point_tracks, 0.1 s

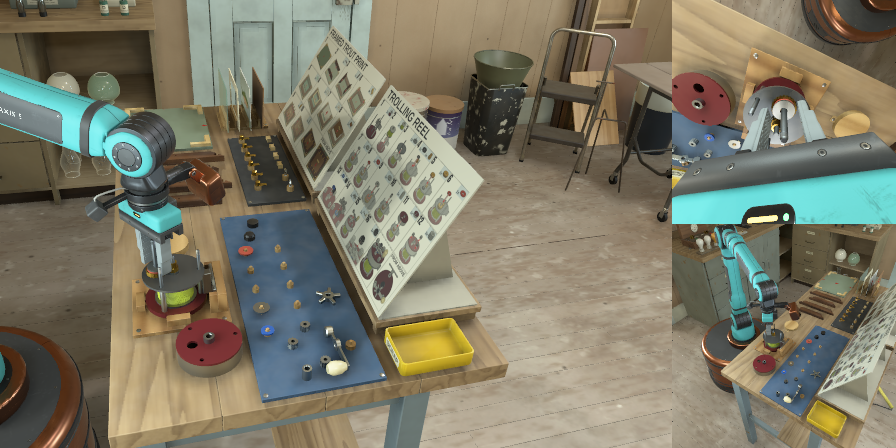R -313 65 1060, -6 84 54, -78 -38 50, 38. Camera 742, 6 -84 -54
0: (147.4, 201.2, 0.995)
1: (165.5, 267.3, 1.045)
2: (144.5, 253.5, 1.075)

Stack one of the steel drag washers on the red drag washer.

0: (147.2, 200.9, 0.994)
1: (166.2, 267.7, 1.043)
2: (143.4, 252.7, 1.075)
